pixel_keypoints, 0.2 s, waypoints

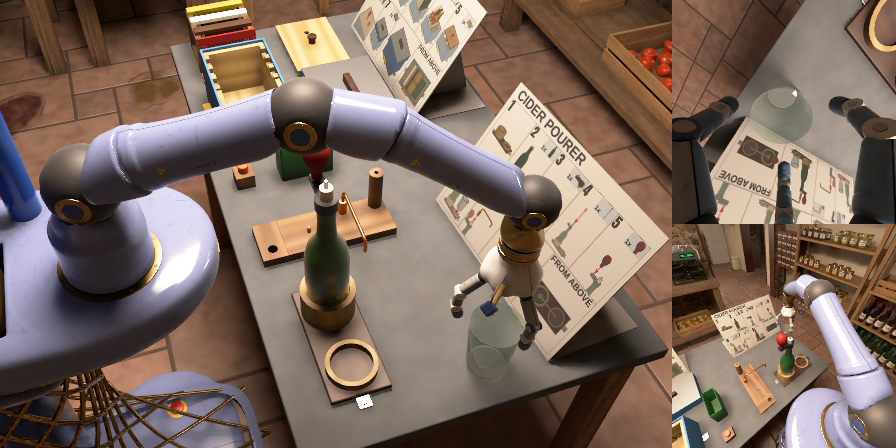R 259 139 1154, -1 67 74, -48 -66 58, 112, tips 0 -64 146, 55 32 146, -55 32 147. Base. Camera 1107, 0 -67 -75

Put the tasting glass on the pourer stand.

R675561504689679502636587505t500500500i500500500m499500500 B500500500
